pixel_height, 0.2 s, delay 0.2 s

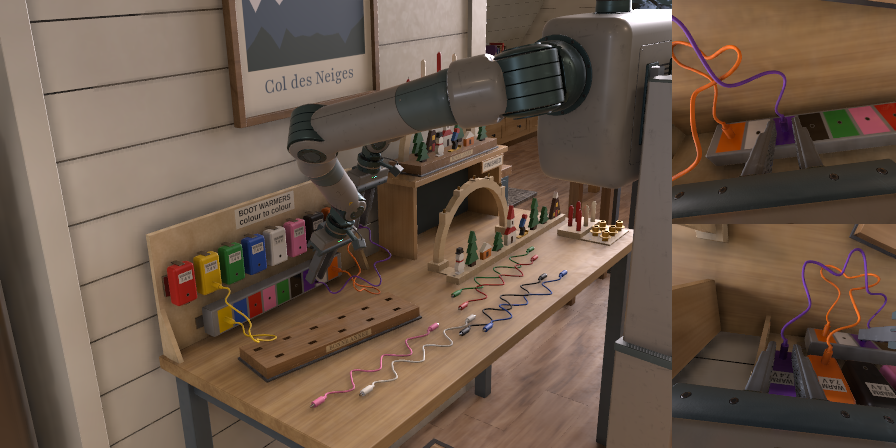R 33 621 1823, -19 97 17, -68 0 -74, 26. L -91 716 1677, -37 87 33, -66 0 -75, 26. Base. Camera 784, -2 32 95, 100 5 0

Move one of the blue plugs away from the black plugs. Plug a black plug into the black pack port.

R375209200500528500500 L334260123497474496500
